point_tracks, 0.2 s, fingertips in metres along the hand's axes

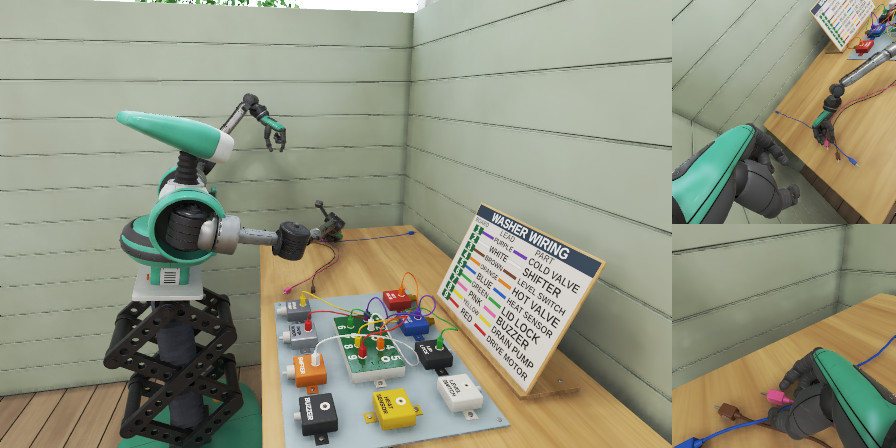R -62 61 1652, -57 55 62, 59 -26 77, 14, tips 16 26 125, 15 68 126, 6 43 74, -10 40 66, -21 39 59. L -250 -315 1621, 0 95 31, -98 -6 18, 16, tips 15 -25 124, 16 -68 125, 7 -43 74, -10 -40 65, -21 -39 60. Base. Camera 594, 0 -95 -32
0: (336.4, 221.9, 1.578)
1: (317.9, 238.4, 1.639)
2: (322.9, 236.2, 1.665)
3 thumb: (0.016, 0.026, 0.125)
4 index: (0.015, 0.068, 0.126)
5 middle: (0.006, 0.043, 0.074)
6 ring: (-0.010, 0.040, 0.066)
7 little: (-0.021, 0.039, 0.059)
10: (273.8, 118.4, 1.584)
11: (271.2, 147.9, 1.624)
12: (279.3, 148.1, 1.618)
13 thumb: (0.015, -0.025, 0.124)
14 index: (0.016, -0.068, 0.125)
15 middle: (0.007, -0.043, 0.074)
16 ring: (-0.010, -0.040, 0.065)
17 little: (-0.021, -0.039, 0.060)
base: (0.000, 0.000, 0.000)

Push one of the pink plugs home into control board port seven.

0: (335.3, 222.2, 1.577)
1: (317.9, 238.3, 1.644)
2: (322.1, 236.5, 1.664)
3 thumb: (0.015, 0.031, 0.125)
4 index: (0.015, 0.063, 0.126)
6 ring: (-0.010, 0.040, 0.065)
10: (273.9, 118.4, 1.585)
11: (271.3, 147.9, 1.625)
12: (279.3, 148.1, 1.619)
13 thumb: (0.016, -0.026, 0.124)
14 index: (0.015, -0.069, 0.125)
15 middle: (0.006, -0.043, 0.074)
base: (0.000, 0.000, 0.001)
